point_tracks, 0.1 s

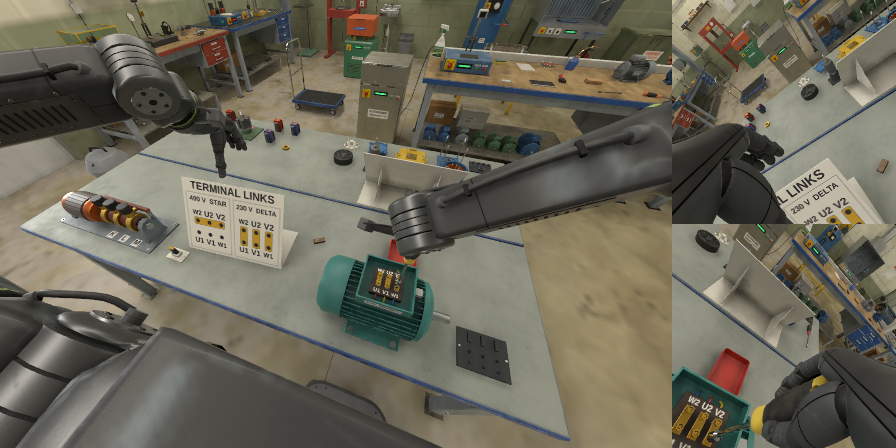R 156 57 470, 6 69 72, 53 -63 56, 22, tips 14 28 105, 18 61 105, 4 64 105, -10 59 102, -23 60 92. L -219 -139 475, 0 64 76, -12 76 -64, 81, tips 13 10 103, 18 -89 104, 3 -90 105, -11 -90 102, -24 -88 86. Base. Camera 802, 0 -64 -77
0: (422.6, 207.8, 0.383)
1: (406.0, 257.2, 0.458)
2: (413.0, 243.1, 0.482)
3: (0.014, 0.028, 0.105)
4: (0.018, 0.061, 0.105)
5: (0.004, 0.064, 0.105)
6: (-0.010, 0.059, 0.102)
7: (-0.023, 0.060, 0.092)
10: (206.9, 96.8, 0.383)
11: (221.0, 172.2, 0.443)
12: (241.0, 144.9, 0.507)
13: (0.013, 0.010, 0.103)
14: (0.018, -0.089, 0.104)
15: (0.003, -0.090, 0.105)
16: (-0.011, -0.090, 0.102)
17: (-0.024, -0.088, 0.086)
base: (0.000, 0.000, 0.000)

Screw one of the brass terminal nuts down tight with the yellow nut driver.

0: (425.3, 209.7, 0.378)
1: (414.0, 255.5, 0.459)
2: (411.2, 244.7, 0.477)
3: (0.017, 0.054, 0.094)
4: (0.017, 0.045, 0.101)
5: (0.004, 0.056, 0.102)
7: (-0.023, 0.061, 0.092)
10: (207.5, 96.7, 0.382)
11: (221.5, 172.3, 0.442)
12: (241.4, 144.9, 0.506)
